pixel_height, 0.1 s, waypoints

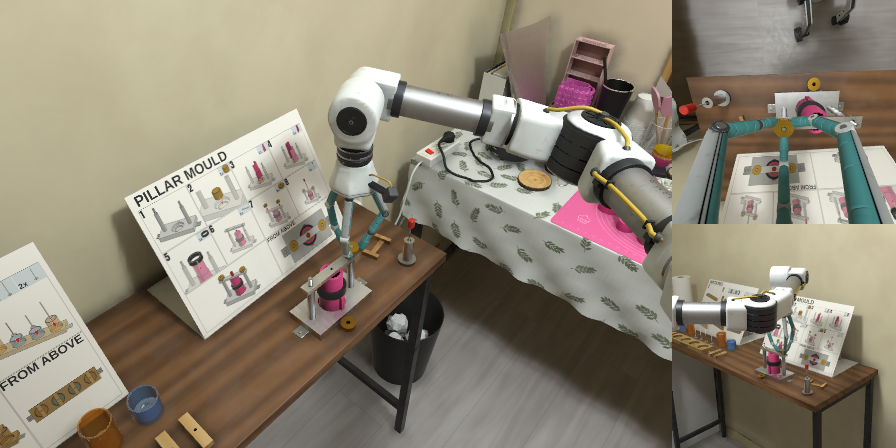R 31 671 710, 0 100 0, -96 0 -26, 24, tips 0 -18 199, 15 9 199, -16 9 199. Base. Camera 798, 0 65 76, 100 0 0

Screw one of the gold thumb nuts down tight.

R350246128500525500486t500516495i481489492m519487492 B500500500
